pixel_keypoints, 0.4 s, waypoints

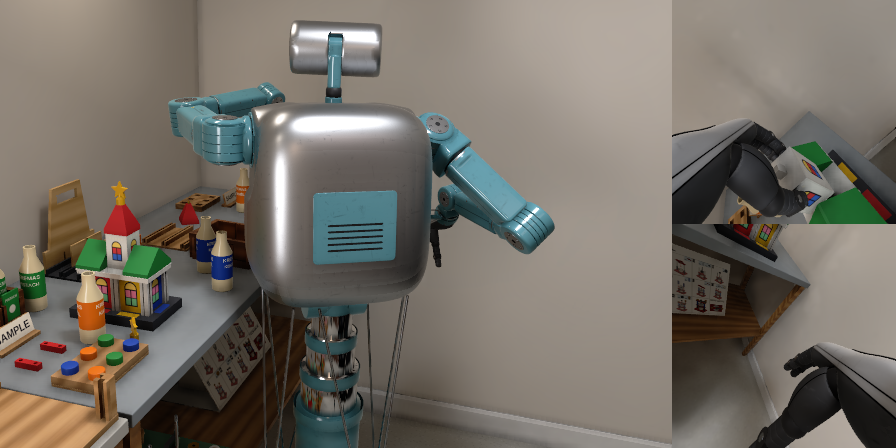R 266 94 1885, -2 97 22, -26 -22 94, 96, tips 15 -12 123, 21 106 124, 4 106 125. L -155 -202 2041, -5 95 32, -27 29 -92, 45, tips 15 -16 124, 21 -75 125, 4 -76 125. Base. Camera 664, 4 -95 -31

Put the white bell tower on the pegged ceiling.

R594486500 L450347502446407505451403498t500486498i499509499m500505499 B500500500
